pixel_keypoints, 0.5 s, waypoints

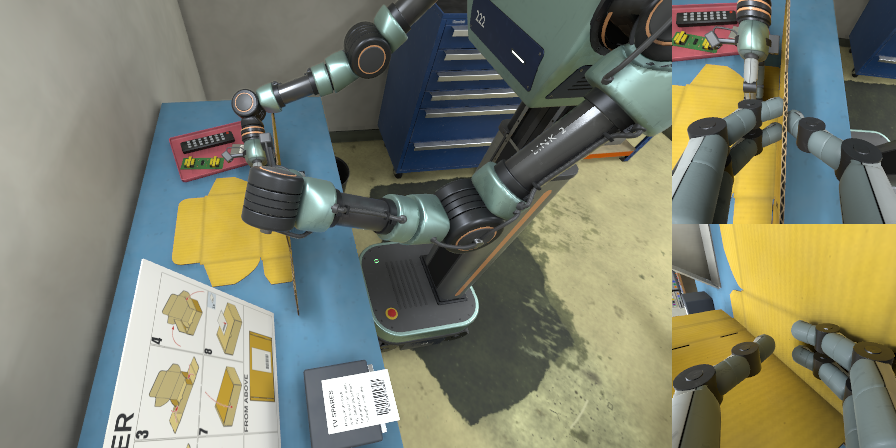R -185 -62 813, 14 99 0, -19 3 98, 13, tips 0 -16 145, 12 14 146, -12 14 147. L -112 -91 636, -13 -25 96, 98 -15 10, 0, tips 0 8 145, 12 -6 146, -12 -6 146. Base. Camera 662, 6 -59 -81

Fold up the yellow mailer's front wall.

R421397515428464501428467525t500500500i500518503m500523502 L433443498443429498433433499t500478488i500515493m500515492 B500500500
